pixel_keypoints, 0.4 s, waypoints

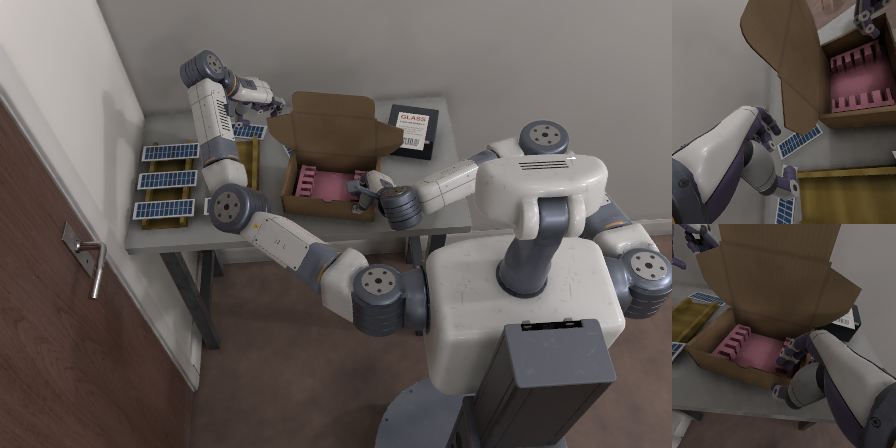R 47 -53 1450, -45 38 81, 18 -85 49, 26, tips 15 27 124, 24 68 125, 6 68 125, -10 40 66, -21 39 59. L -180 -246 1514, 0 51 86, -92 34 -20, 33, tips 15 -14 109, 15 -80 110, 6 -44 74, -10 -41 66, -21 -39 60. Base. Camera 2049, -4 -56 -83

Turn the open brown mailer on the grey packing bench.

R546435507518480508521458506t500500500i500500500m500500501r500500501l500500501 L419294500t500500500i500500500m501500500r500500500l500500499
